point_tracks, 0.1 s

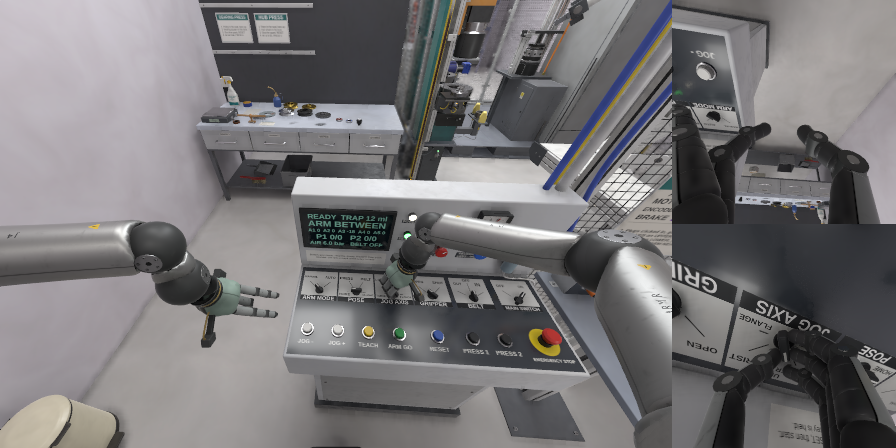R 190 212 799, -7 62 78, -90 29 -32, 6, tips 0 -11 144, 23 13 147, 0 13 146, -23 4 144. L -252 204 605, 0 47 88, -100 0 0, 30, tips 0 25 145, 23 -101 131, 0 -23 147, -23 -99 132. Base. Head 0 42. Camera 1639, 0 -74 -67
0: (403.0, 269.8, 0.705)
1: (395.7, 285.5, 0.803)
2: (389.2, 288.5, 0.795)
3: (0.000, -0.011, 0.144)
4: (0.023, 0.013, 0.147)
5: (0.000, 0.013, 0.146)
6: (-0.023, 0.004, 0.144)
10: (213.2, 294.4, 0.499)
11: (224.5, 304.5, 0.605)
12: (244.3, 304.4, 0.605)
13: (0.000, 0.025, 0.145)
14: (0.023, -0.101, 0.131)
15: (0.000, -0.023, 0.147)
16: (-0.023, -0.099, 0.132)
base: (0.000, 0.000, 0.000)
head: (-0.002, 0.733)

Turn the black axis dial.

0: (403.7, 269.8, 0.705)
1: (394.6, 286.0, 0.801)
2: (390.2, 289.0, 0.793)
3: (0.000, 0.001, 0.139)
4: (0.023, 0.003, 0.144)
5: (0.000, 0.004, 0.143)
6: (-0.023, 0.002, 0.143)
10: (213.2, 294.4, 0.499)
11: (224.5, 304.5, 0.605)
12: (244.3, 304.5, 0.605)
14: (0.023, -0.103, 0.129)
15: (0.000, -0.022, 0.146)
16: (-0.023, -0.103, 0.128)
head: (-0.002, 0.732)
